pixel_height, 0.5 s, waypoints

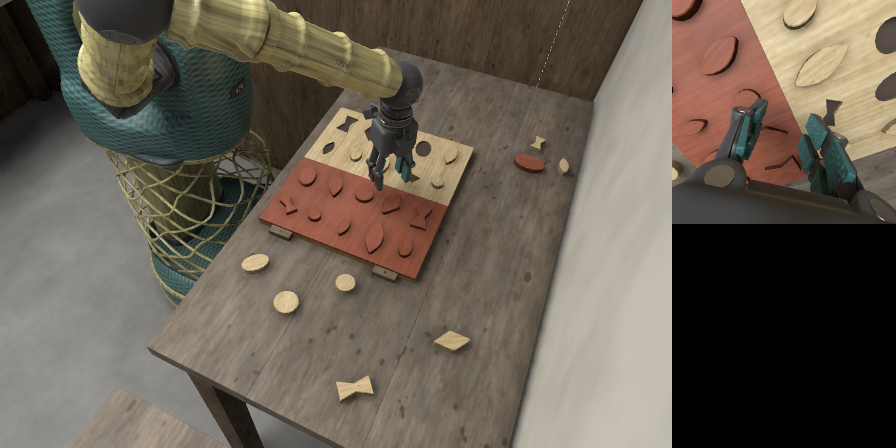R 118 781 765, 1 100 0, 92 -1 39, 52. Base. Camera 852, 0 78 62, 100 0 0

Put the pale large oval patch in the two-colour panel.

R336200071500433501500 B500500500
